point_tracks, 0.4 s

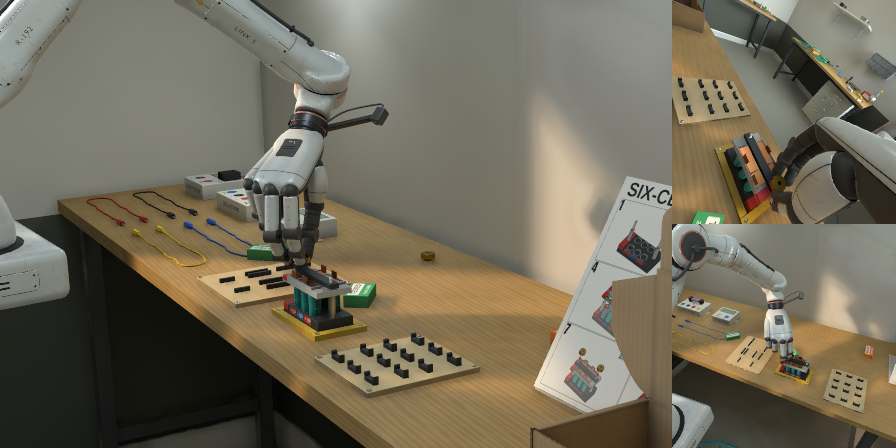R -57 45 1778, 5 97 23, -49 23 -84, 16, tips 21 49 176, 34 88 177, 9 84 177, -14 60 80, -31 59 72. Camera 567, -3 -97 -24
0: (294.8, 177.3, 1.750)
1: (305.2, 248.6, 1.793)
2: (293.5, 254.2, 1.763)
3: (0.021, 0.049, 0.176)
4: (0.034, 0.088, 0.177)
5: (0.009, 0.084, 0.177)
6: (-0.014, 0.060, 0.080)
7: (-0.031, 0.059, 0.072)

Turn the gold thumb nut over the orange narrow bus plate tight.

0: (296.9, 177.4, 1.747)
1: (307.2, 250.8, 1.779)
2: (294.4, 252.2, 1.774)
3: (0.023, 0.061, 0.173)
4: (0.033, 0.080, 0.175)
5: (0.009, 0.081, 0.176)
6: (-0.015, 0.061, 0.080)
7: (-0.030, 0.059, 0.073)
